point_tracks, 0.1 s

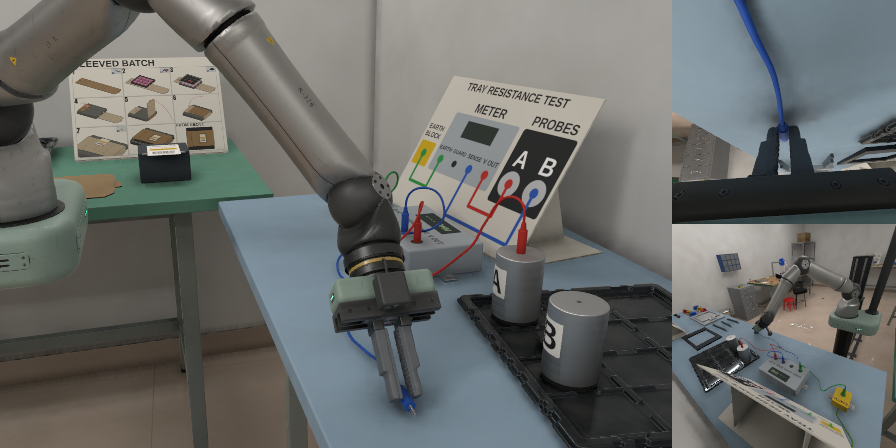R 70 171 657, 19 89 -41, 97 -9 24, 11. Camera 1192, 0 -95 -32
0: (377.8, 279.8, 0.706)
1: (388.7, 389.1, 0.653)
2: (416.4, 384.5, 0.661)

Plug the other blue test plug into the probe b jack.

0: (381.3, 260.6, 0.695)
1: (396.3, 371.0, 0.649)
2: (414.9, 367.7, 0.653)
